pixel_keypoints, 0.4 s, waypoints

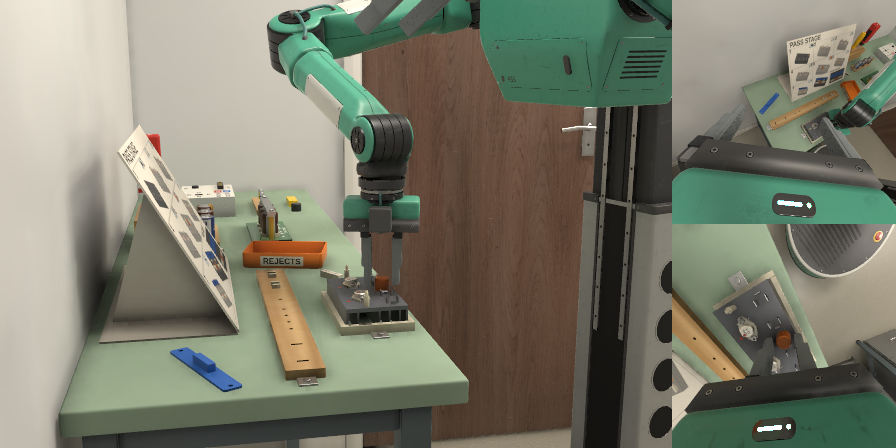R 69 79 1208, 1 98 21, 99 1 -12, 31. L 60 -219 863, -67 57 47, 45 -19 87, 110. Base. Camera 388, -1 -98 -21

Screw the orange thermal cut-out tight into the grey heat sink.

R545460501533576500557577501 L637109500575199501528195501 B500499500
